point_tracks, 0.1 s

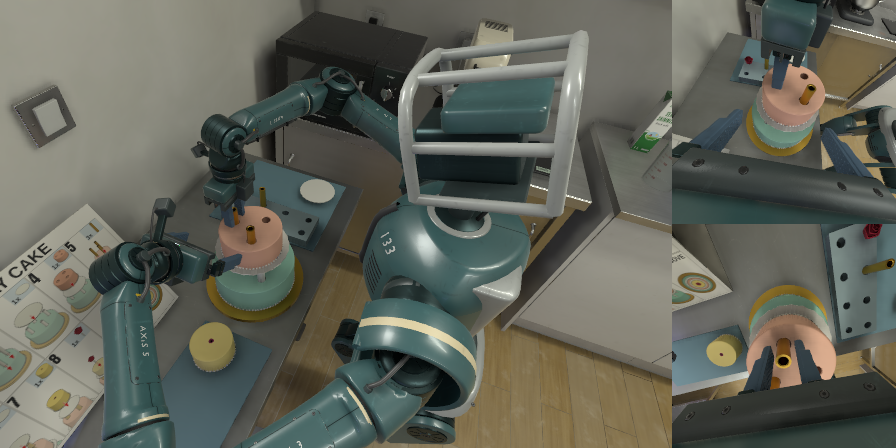R -224 -18 796, -12 67 74, 38 -65 65, 30. L -245 47 694, 22 -7 97, 92 34 -18, 110. Base. Camera 1642, 10 -68 -73
0: (228.1, 172.9, 0.708)
1: (227.1, 222.1, 0.780)
2: (239.9, 207.6, 0.813)
10: (165.7, 258.1, 0.577)
11: (237.3, 259.9, 0.682)
12: (179.3, 235.8, 0.706)
base: (0.000, 0.000, 0.000)

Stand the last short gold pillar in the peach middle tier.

0: (228.1, 172.7, 0.708)
1: (227.0, 221.9, 0.780)
2: (239.9, 207.5, 0.813)
10: (165.8, 258.2, 0.577)
11: (237.4, 260.0, 0.682)
12: (179.4, 235.9, 0.706)
